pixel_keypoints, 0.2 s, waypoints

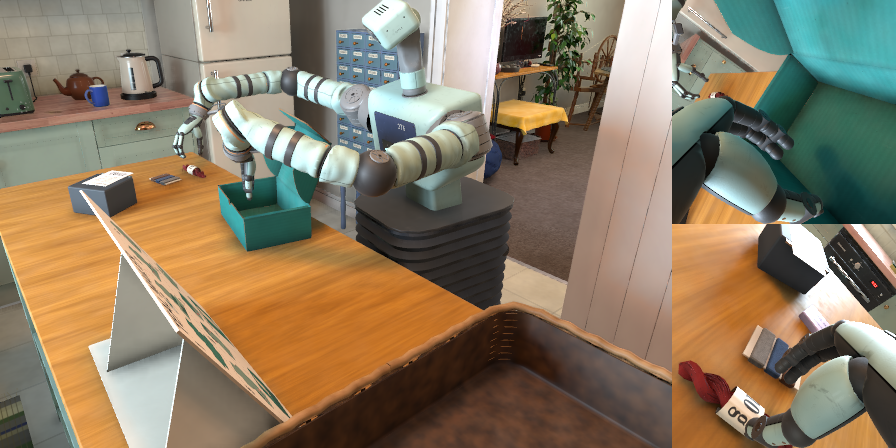R -453 -223 1592, 6 93 37, -75 28 -60, 44, tips 13 11 105, 17 67 105, 4 67 106. L -198 -77 1162, 1 91 41, 16 41 -90, 44, tips 13 -11 105, 18 -67 105, 4 -68 105. Base. Camera 522, -1 -91 -41

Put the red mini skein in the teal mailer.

R350352509368405511346413508t500497500i500503500m500504500 L409372500413455503413442498t500500500i500500500m500500500 B500500500
